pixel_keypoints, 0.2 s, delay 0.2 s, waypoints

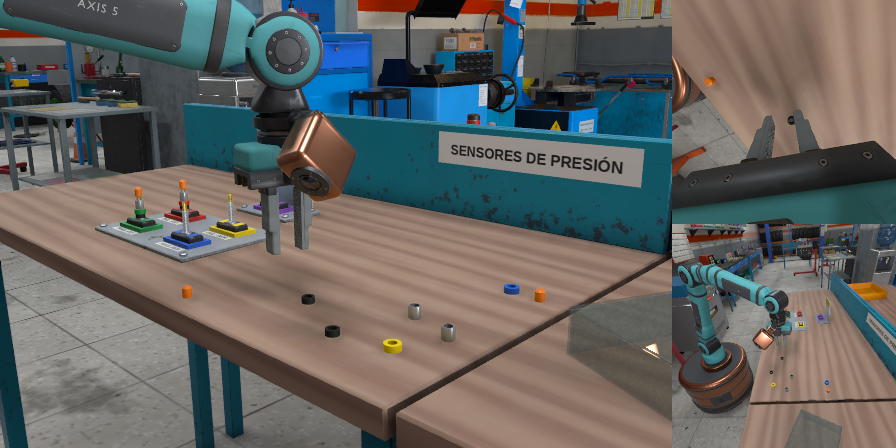R -59 21 837, 2 97 25, 85 -14 50, 28. Camera 296, -2 -97 -25

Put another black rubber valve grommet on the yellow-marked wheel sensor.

R464398475448553477484543476
